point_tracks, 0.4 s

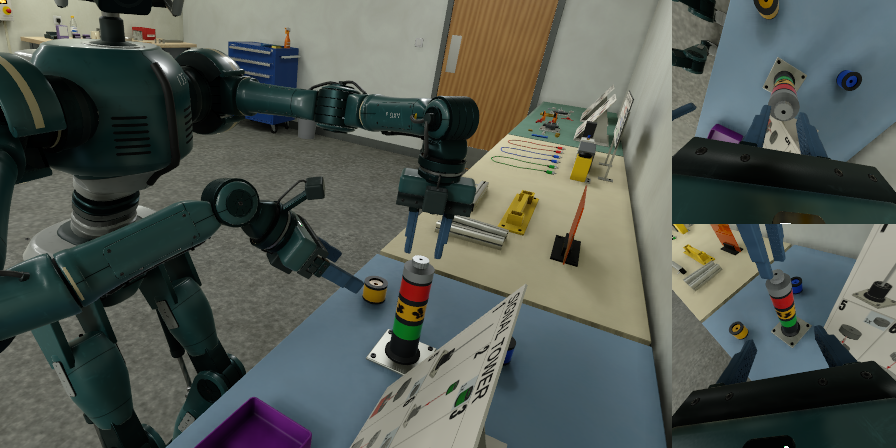R 10 68 696, 71 46 53, 34 43 -84, 81. L 142 38 730, -10 90 42, 97 18 -15, 37. Base. Camera 549, 10 -90 -42
0: (281.5, 232.0, 0.633)
1: (330.7, 251.6, 0.738)
2: (354.0, 285.1, 0.654)
10: (437.6, 176.2, 0.680)
11: (440.6, 249.7, 0.726)
12: (405.3, 242.9, 0.735)
base: (0.000, 0.000, 0.000)

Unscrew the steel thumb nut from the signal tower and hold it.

0: (281.6, 232.1, 0.632)
1: (330.8, 251.7, 0.738)
2: (354.2, 285.2, 0.653)
10: (435.2, 188.0, 0.687)
11: (438.3, 260.1, 0.733)
12: (403.4, 253.4, 0.741)
